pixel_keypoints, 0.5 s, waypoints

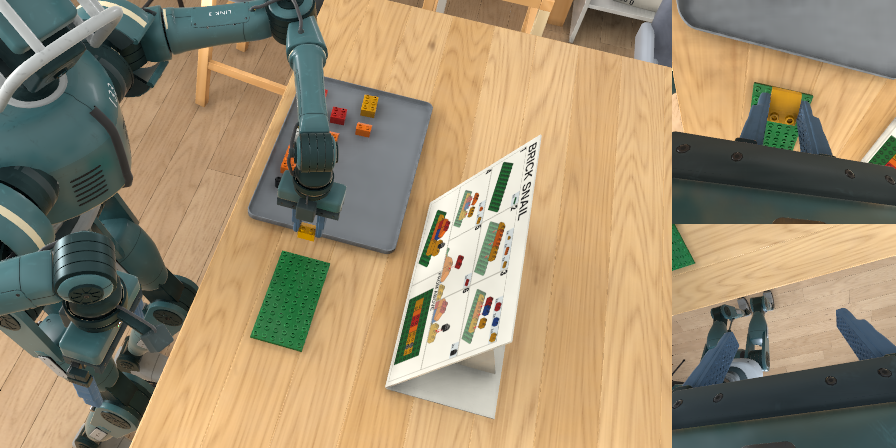R -280 167 983, -8 58 81, -28 77 -58, 110. L -50 5 1417, -8 58 81, 96 25 -8, 30. Base. Camera 1241, 8 -58 -81

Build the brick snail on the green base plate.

R264625500301631500256763500 L471485503472544504462540502 B500500500
